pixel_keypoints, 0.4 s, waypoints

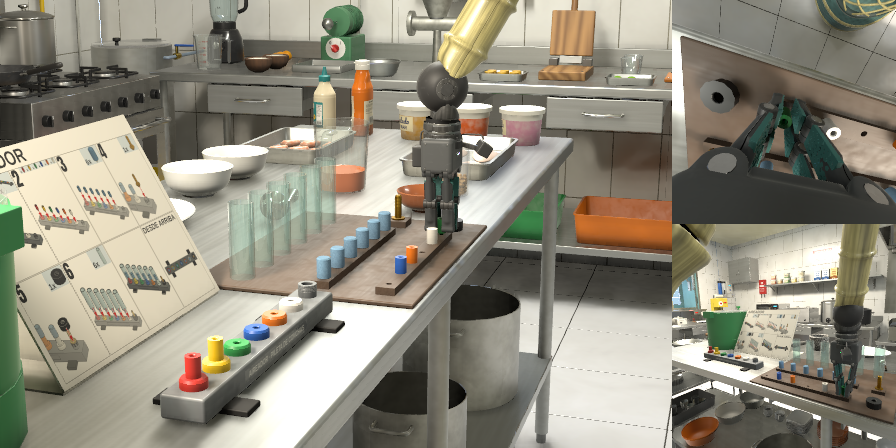R 183 -7 1942, 1 97 23, -33 22 -92, 13. Base. Camera 1388, -1 -97 -24

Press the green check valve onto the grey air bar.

R601355487602456484599460490 B500500500
